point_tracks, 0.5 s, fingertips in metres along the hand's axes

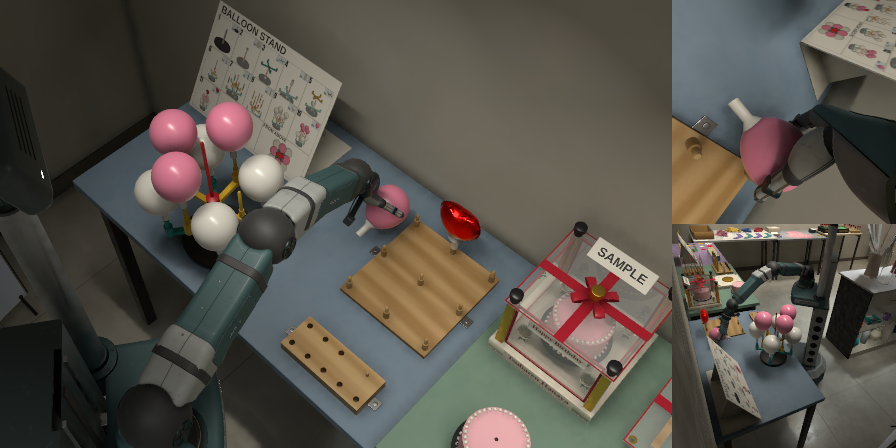R 119 -46 1885, 68 42 60, -44 -42 79, 88, tips 15 -5 125, 21 98 126, 4 98 125. Base. Camera 1597, 1 -58 -82
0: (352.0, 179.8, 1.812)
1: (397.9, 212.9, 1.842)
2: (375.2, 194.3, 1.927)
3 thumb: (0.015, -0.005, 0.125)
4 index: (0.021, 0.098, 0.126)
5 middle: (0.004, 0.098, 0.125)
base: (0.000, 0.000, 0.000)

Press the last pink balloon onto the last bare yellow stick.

0: (321.5, 193.9, 1.775)
1: (368.0, 223.7, 1.814)
2: (347.7, 207.4, 1.886)
3 thumb: (0.015, 0.003, 0.127)
4 index: (0.020, 0.091, 0.127)
5 middle: (0.004, 0.096, 0.125)
